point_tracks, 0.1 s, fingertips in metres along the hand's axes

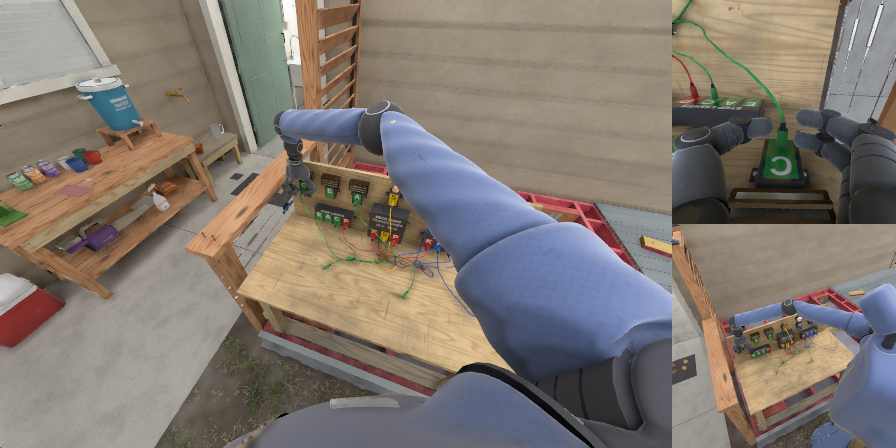R -170 -144 1095, 0 65 76, -94 -25 22, 25, tips 0 -24 159, 15 23 160, -15 23 160. Camera 920, 0 -69 -72
0: (297.0, 173.3, 1.004)
1: (304.4, 194.5, 1.090)
2: (296.1, 192.4, 1.100)
3 thumb: (0.000, -0.024, 0.159)
4 index: (0.015, 0.023, 0.160)
5 middle: (-0.015, 0.023, 0.160)

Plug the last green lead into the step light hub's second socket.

0: (297.1, 173.5, 1.004)
1: (304.5, 194.7, 1.090)
2: (296.2, 192.7, 1.100)
3 thumb: (0.000, -0.025, 0.158)
4 index: (0.015, 0.024, 0.160)
